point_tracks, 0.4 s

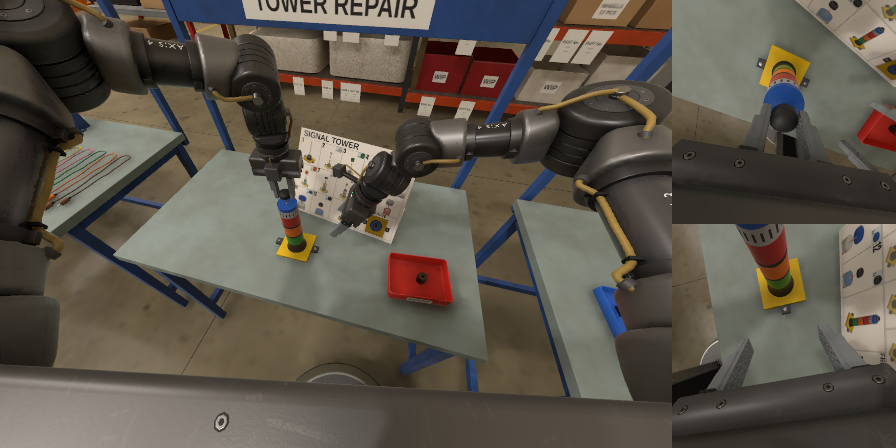R 7 -11 619, -48 44 76, 26 -76 60, 80. L -135 -81 592, 0 62 78, 100 7 -6, 31. Base. Camera 665, 0 -63 -78
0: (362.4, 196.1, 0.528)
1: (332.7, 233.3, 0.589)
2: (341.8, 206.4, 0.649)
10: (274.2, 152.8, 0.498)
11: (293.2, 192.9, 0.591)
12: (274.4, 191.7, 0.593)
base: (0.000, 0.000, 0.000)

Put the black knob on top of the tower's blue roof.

0: (362.4, 196.0, 0.528)
1: (332.6, 233.2, 0.589)
2: (341.7, 206.3, 0.649)
10: (274.9, 156.0, 0.505)
11: (288.0, 194.6, 0.599)
12: (280.5, 194.6, 0.599)
